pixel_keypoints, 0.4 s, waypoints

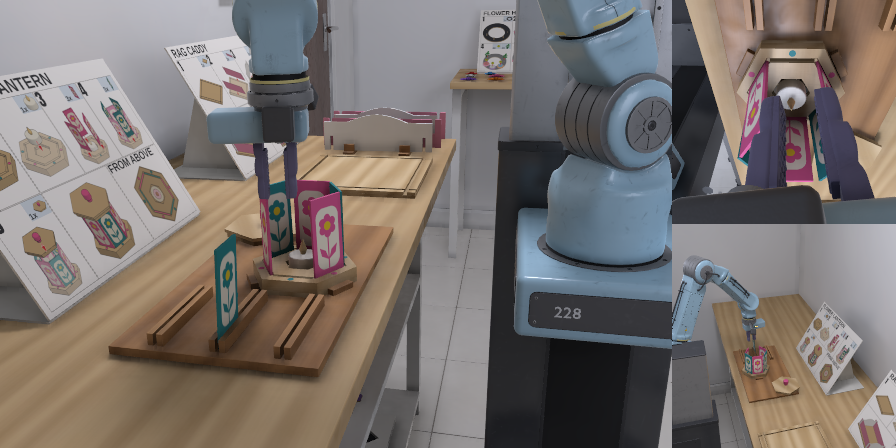R -56 -42 757, 3 95 32, -100 2 3, 18. Camera 356, -3 -95 -32

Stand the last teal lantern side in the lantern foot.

R383322393410502392375499404
